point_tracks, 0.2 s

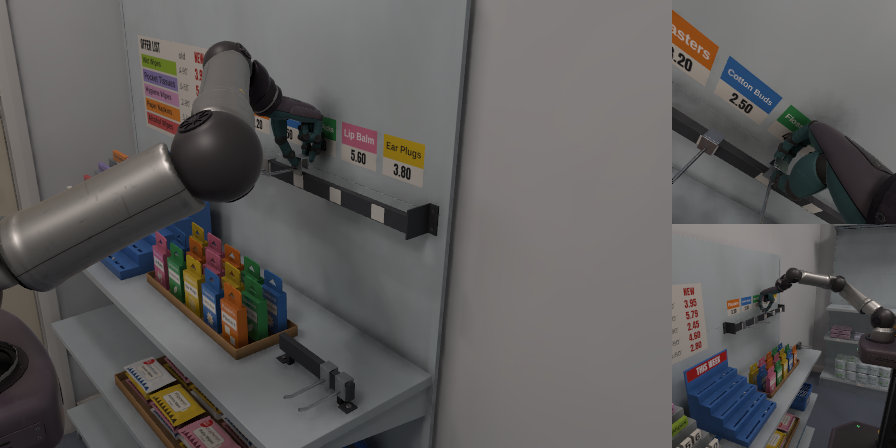R -63 -125 1153, 15 85 50, 75 -43 50, 15, tips 15 30 124, 24 59 126, 6 59 126, -10 43 56, -22 42 51. Base. Camera 642, 1 -93 -37
0: (288.5, 93.1, 1.093)
1: (293.5, 158.8, 1.145)
2: (308.2, 151.8, 1.162)
3: (0.015, 0.030, 0.124)
4: (0.024, 0.059, 0.126)
5: (0.006, 0.059, 0.126)
6: (-0.010, 0.043, 0.056)
7: (-0.022, 0.042, 0.051)
base: (0.000, 0.000, 0.000)

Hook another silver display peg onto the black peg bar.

0: (289.3, 98.2, 1.098)
1: (297.4, 162.0, 1.153)
2: (306.0, 157.7, 1.163)
3: (0.016, 0.041, 0.121)
4: (0.023, 0.054, 0.124)
5: (0.006, 0.055, 0.124)
7: (-0.021, 0.041, 0.052)
